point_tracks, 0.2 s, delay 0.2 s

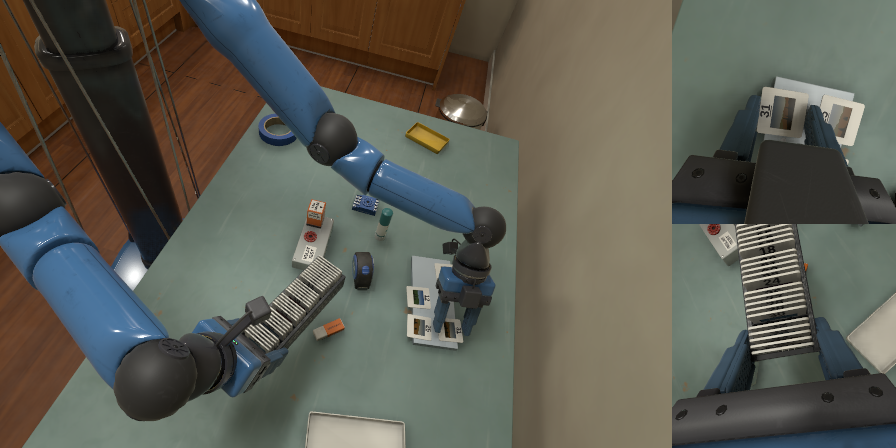R -114 180 612, 29 12 95, 78 54 -30, 62. L 235 206 817, -13 89 43, -99 -12 -4, 49. Base. Camera 773, 11 -61 -79
0: (215.0, 357.3, 0.498)
1: (240.9, 325.2, 0.625)
2: (280.0, 359.0, 0.600)
10: (467.1, 274.7, 0.766)
11: (434.5, 322.6, 0.816)
12: (467.8, 326.3, 0.819)
base: (0.000, 0.000, 0.000)

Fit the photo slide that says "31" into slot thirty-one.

0: (214.6, 357.6, 0.498)
1: (243.1, 327.0, 0.623)
2: (277.5, 356.8, 0.601)
10: (458.8, 252.7, 0.758)
11: (437.0, 305.5, 0.809)
12: (464.3, 298.3, 0.826)
